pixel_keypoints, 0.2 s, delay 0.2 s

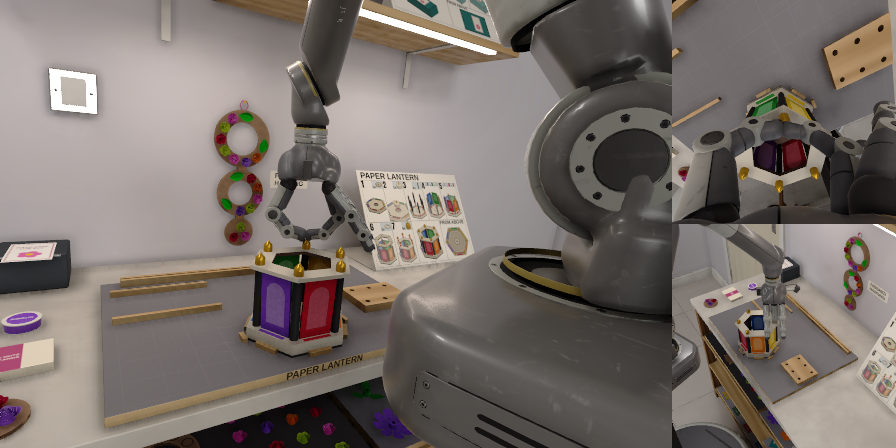R -55 30 727, -6 97 22, 100 5 2, 0, tips 0 -12 156, 30 117 163, 0 7 157, -30 114 165. Base. Camera 351, 10 -97 -21

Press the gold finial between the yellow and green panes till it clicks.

R472428502462523501476523501t500503500i500498502m500495501r500500500 B500500500
